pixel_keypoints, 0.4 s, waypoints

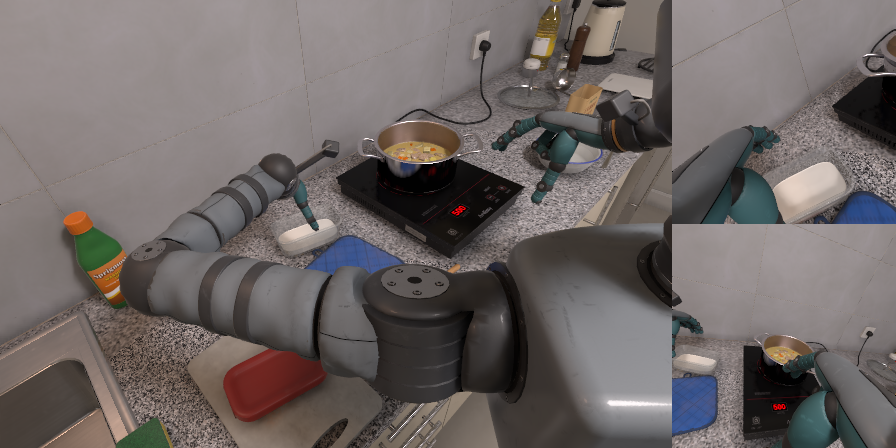R 296 -90 616, -38 60 70, -23 -79 56, 96, tips 15 -13 123, 24 105 124, 7 106 125, -10 40 66, -22 39 59. L -72 -36 820, 28 60 75, 43 62 -65, 96, tips 15 22 117, 21 -116 119, 4 -116 120, -12 -116 116, -28 -113 96. Camera 636, -7 -75 -66

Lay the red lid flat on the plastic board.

R741326501t500500500i500500500m500500500r500500500l500500499 L450431563479509559461463554t500498502i500503502m500503502r500503502l500503502
